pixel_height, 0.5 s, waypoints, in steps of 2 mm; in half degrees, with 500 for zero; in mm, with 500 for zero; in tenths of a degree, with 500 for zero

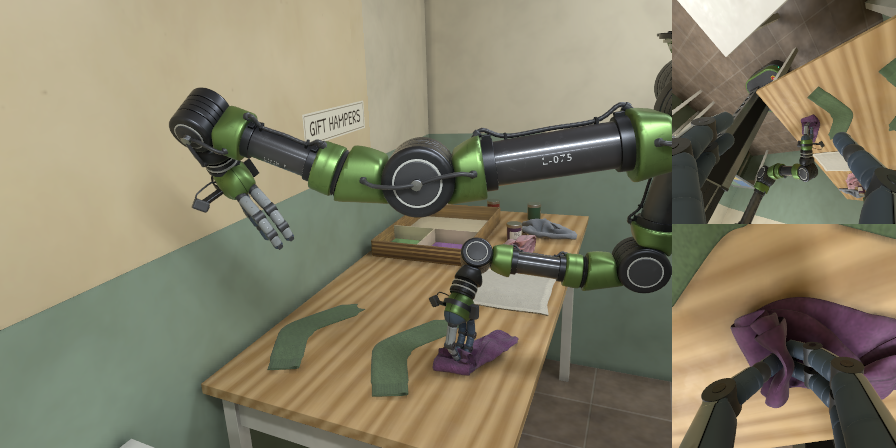R 235 687 1117, -5 100 -5, 68 7 73, 0, tips 0 -8 145, 12 9 147, -12 9 147. L -135 283 889, 47 88 -2, -36 21 91, 100, tips 0 59 145, 12 -58 147, -12 -58 147. Base. Camera 1500, -2 29 96, 100 8 0

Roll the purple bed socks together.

R458353406500500500545t500473500i500519499m500520499 L272233609t500500500i500500500m500500500 B499501500
